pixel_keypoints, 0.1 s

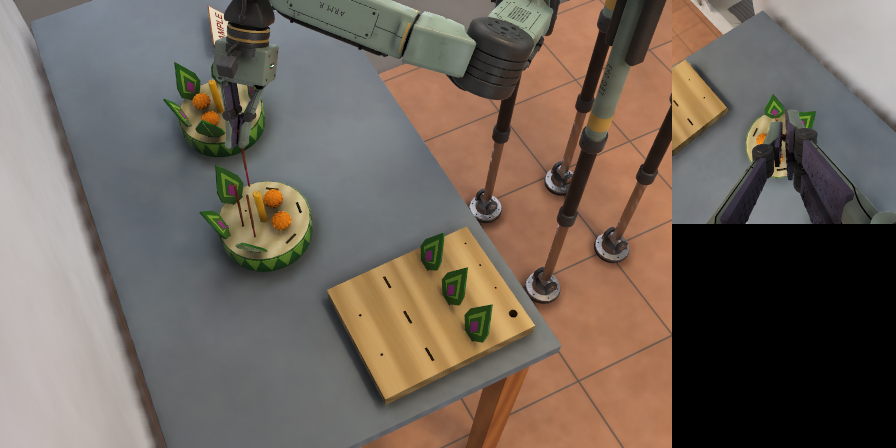R -153 -139 1164, -14 89 43, -95 -24 19, 3. Base. Camera 1913, -7 -53 -84

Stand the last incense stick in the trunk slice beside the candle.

R404280540402389539391385538 B500500500
